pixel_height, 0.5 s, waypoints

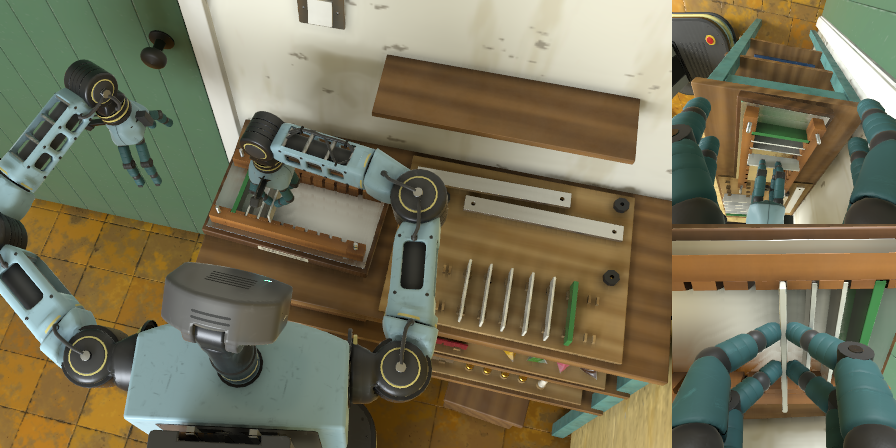R -158 1320 694, 0 100 1, -96 0 29, 0, tips 19 -8 130, 19 8 131, -19 8 131, -19 -8 131. L -391 1224 742, 24 97 -2, 7 0 100, 112, tips 19 66 131, 19 -66 131, -19 -66 131, -19 66 131. Base. Camera 1409, -3 90 43, 100 3 0

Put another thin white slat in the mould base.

R277196075t500507497i500488494m500487494r500513494 L153150185500500500500
